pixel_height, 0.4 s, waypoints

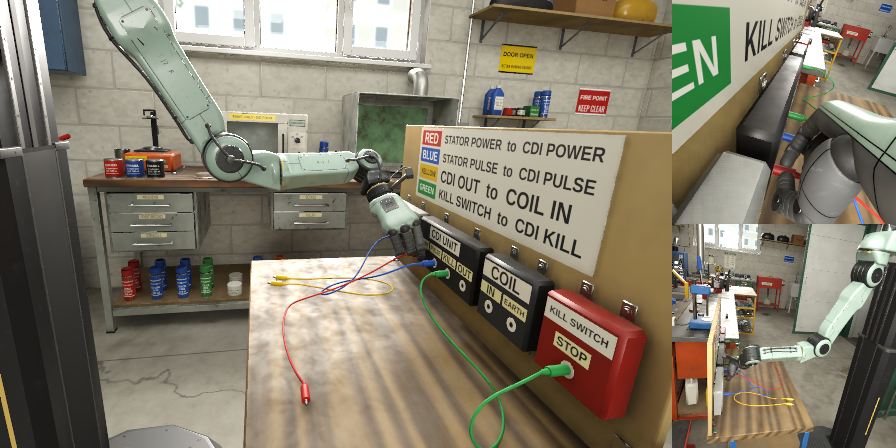R 204 297 832, 41 91 -1, 11 -5 -99, 0, tips 20 43 128, 24 67 132, 8 54 76, -13 52 67. Base. Camera 395, 1 26 97, 100 -4 0

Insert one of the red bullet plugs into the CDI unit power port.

R419256098500500499501t507527482i507472478m500500500r500500500 B500500500
